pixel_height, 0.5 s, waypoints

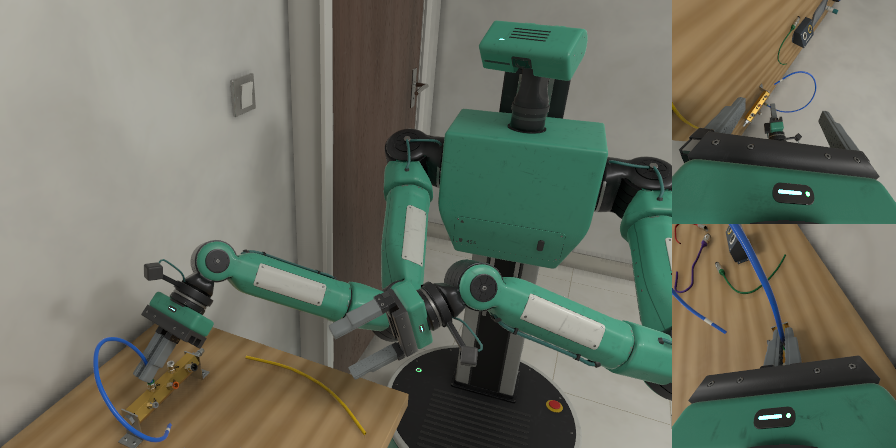R -308 621 664, -47 62 -62, -80 0 60, 5. L 20 528 609, -89 35 -30, -25 -91 -32, 110. Camera 721, 0 47 88, 100 0 0

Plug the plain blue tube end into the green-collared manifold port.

R144371101501500499495 L348350192
